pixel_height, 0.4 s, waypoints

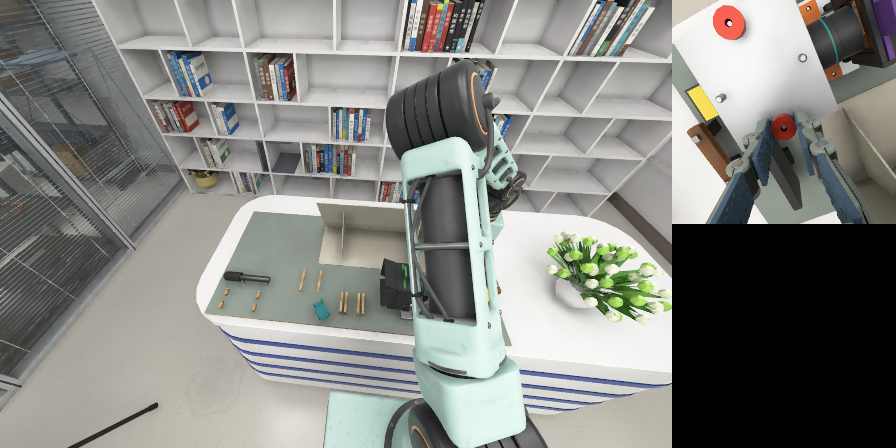R 352 603 447, 0 100 0, -96 0 29, 26. Base. Camera 788, 0 72 70, 100 0 0

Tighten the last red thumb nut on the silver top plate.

R455258185500499500515 B500500500
